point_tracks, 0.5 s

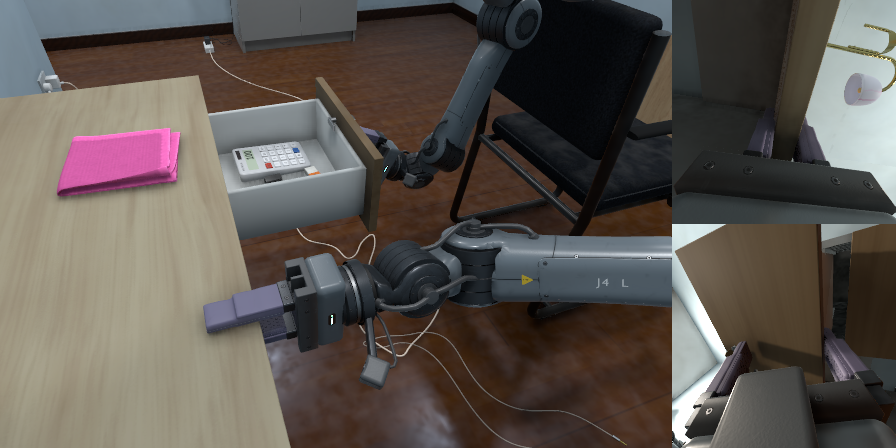R 8 -150 903, -86 -12 -50, -40 76 51, 94. L -114 102 426, -95 20 -25, 1 -75 -67, 27. Base. Camera 1081, 1 -75 -67
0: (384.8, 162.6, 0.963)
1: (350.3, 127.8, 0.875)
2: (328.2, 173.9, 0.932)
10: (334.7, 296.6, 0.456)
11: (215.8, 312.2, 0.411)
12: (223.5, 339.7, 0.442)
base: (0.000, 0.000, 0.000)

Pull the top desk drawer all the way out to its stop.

0: (409.1, 156.9, 0.977)
1: (378.1, 121.5, 0.888)
2: (354.2, 167.3, 0.945)
10: (335.9, 296.9, 0.458)
11: (219.8, 320.7, 0.421)
12: (223.0, 332.5, 0.434)
